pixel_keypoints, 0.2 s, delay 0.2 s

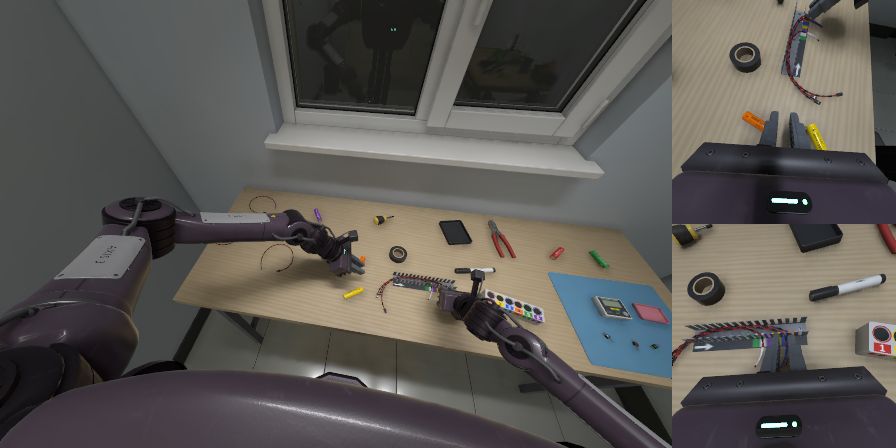R 348 209 701, 10 -2 99, 99 11 -10, 11. L 79 142 725, 67 49 56, -4 78 -63, 16. Camera 711, 0 -63 -77

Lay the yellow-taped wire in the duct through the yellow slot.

R619612446589591453602590459 L472534487500559498499545498
